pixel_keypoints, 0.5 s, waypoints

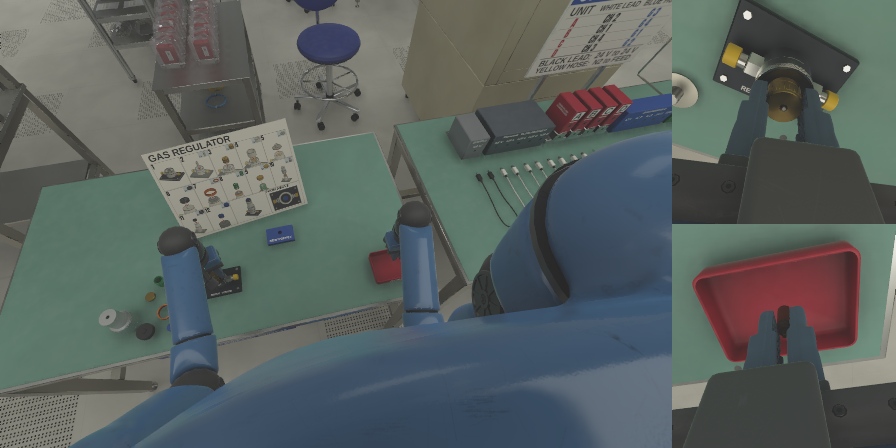R 183 92 878, 0 49 87, 98 -19 11, 11. L -355 151 847, 0 49 87, 87 -43 24, 27. Base. Camera 882, 0 -49 -87

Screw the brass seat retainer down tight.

R568517500556544501562542500 L361552502381579492375573511 B500500500
